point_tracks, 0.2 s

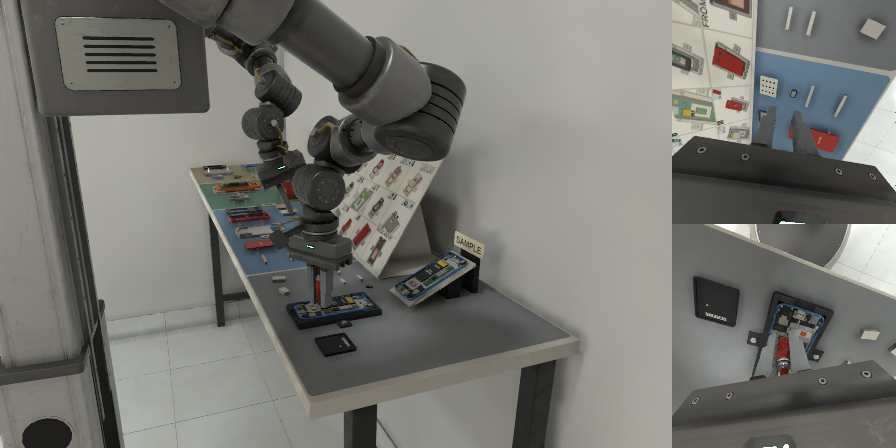R -28 135 906, 1 96 29, -78 -18 60, 15. L -94 -44 1178, 32 85 41, -90 41 -14, 22. Base. Camera 430, 0 -96 -29
0: (318.6, 234.8, 0.871)
1: (327.1, 299.8, 0.896)
2: (312.6, 294.8, 0.916)
10: (276.6, 158.8, 1.129)
11: (287.1, 208.2, 1.175)
12: (303.3, 201.1, 1.182)
base: (0.000, 0.000, 0.000)

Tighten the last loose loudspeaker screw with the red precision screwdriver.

0: (318.5, 236.0, 0.872)
1: (323.9, 299.8, 0.901)
2: (315.3, 296.8, 0.913)
10: (276.7, 158.8, 1.129)
11: (287.2, 208.2, 1.176)
12: (303.4, 201.1, 1.182)
